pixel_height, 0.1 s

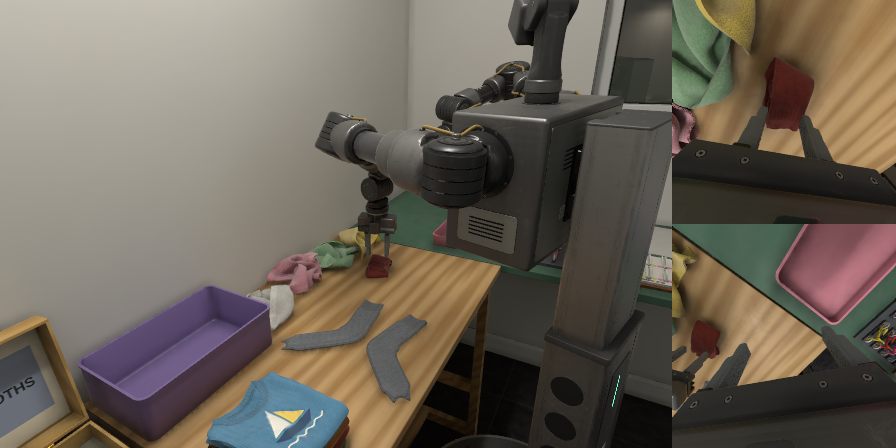R 338 470 1347, 0 100 0, 96 0 28, 100. L 104 591 1234, 0 100 0, 96 0 -29, 45. Base. Camera 662, -2 37 93, 100 4 0

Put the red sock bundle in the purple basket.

R446199192 L377251070500500500517
